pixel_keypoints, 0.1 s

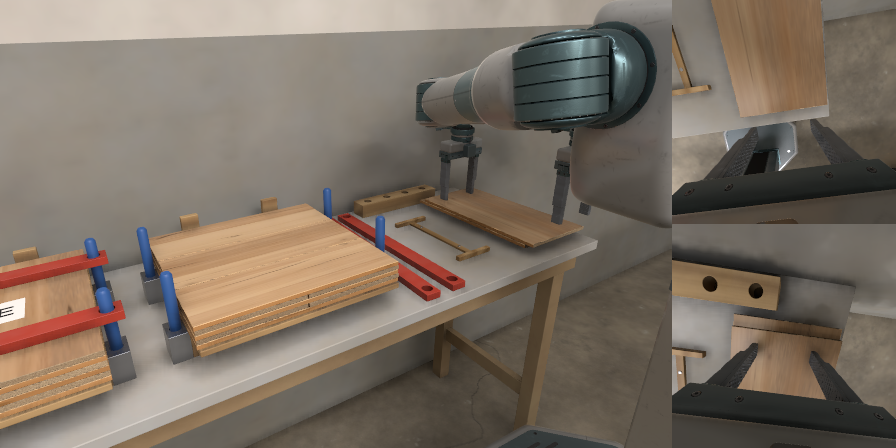R 377 -98 1439, 2 92 39, 86 -22 46, 95. L 569 -25 1120, 2 92 39, 86 -21 46, 96. Base. Camera 524, -2 -92 -39

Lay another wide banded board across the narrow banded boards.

R623395499605458497635447500 L740422507746485507716501507 B500500500
